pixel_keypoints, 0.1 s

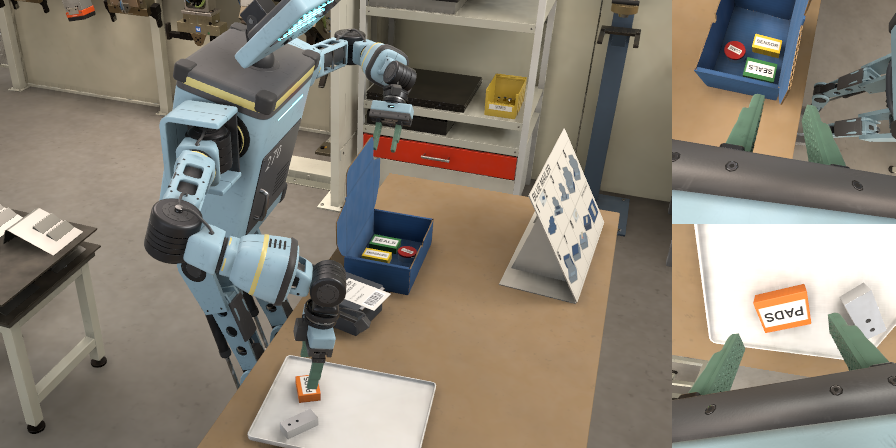R -54 290 1612, -19 85 49, 17 52 -84, 86. L 131 -212 2152, -22 95 -22, -95 -16 28, 40. Base. Camera 1148, 0 -86 -51

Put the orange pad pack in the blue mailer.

R483644502469689502476741502 L556322500
